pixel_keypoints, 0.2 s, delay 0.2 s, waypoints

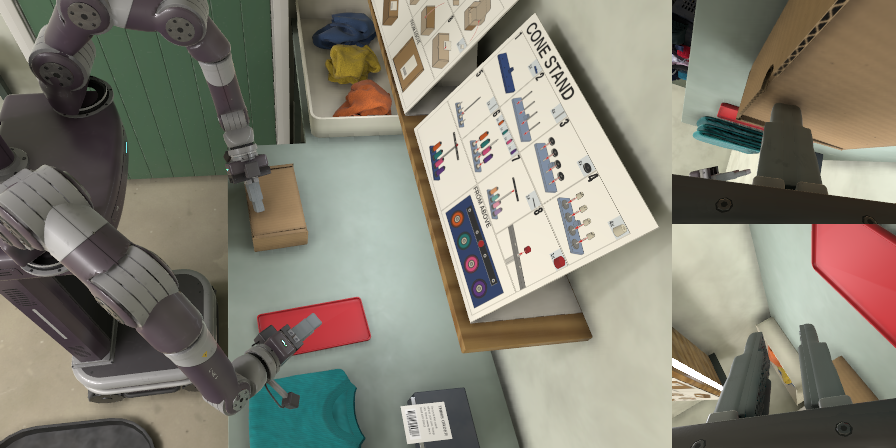R -54 207 987, 59 -34 73, -47 59 65, 26. L -192 -43 1205, 23 94 25, 88 -31 37, 0. Base. Camera 1075, 7 -55 -83

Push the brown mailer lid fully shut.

R438719480490672479479686479 L409403501427471502416475500 B500500500
